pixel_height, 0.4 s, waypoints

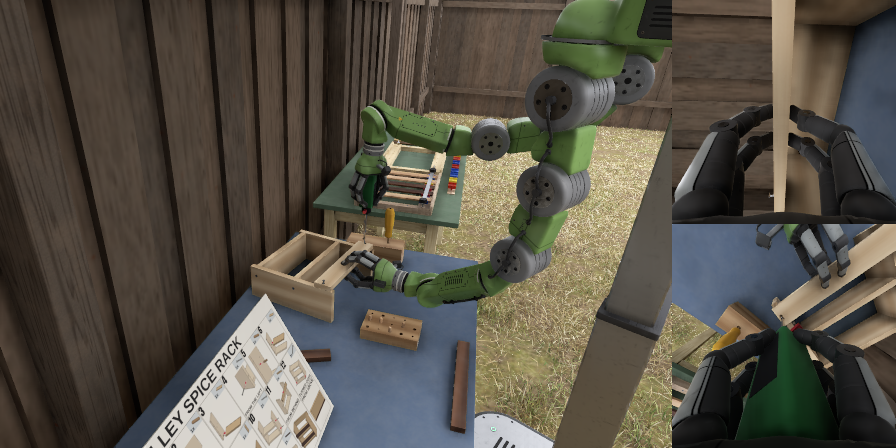R 109 527 1263, -5 100 1, -88 -4 -47, 18, tips 20 -16 144, 18 18 145, -18 18 145, -18 -18 145. L 55 685 1144, -88 0 48, 0 100 0, 8, tips 18 9 145, 18 -15 146, -18 -15 146, -18 9 145. Base. Camera 790, 1 43 90, 100 -3 0

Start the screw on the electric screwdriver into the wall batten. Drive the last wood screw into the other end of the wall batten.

R367201258500501498485t499528485i500459475m500458474r500541475 L347267098499500498492t500470480i500547467m500546468r500460469 B500500500
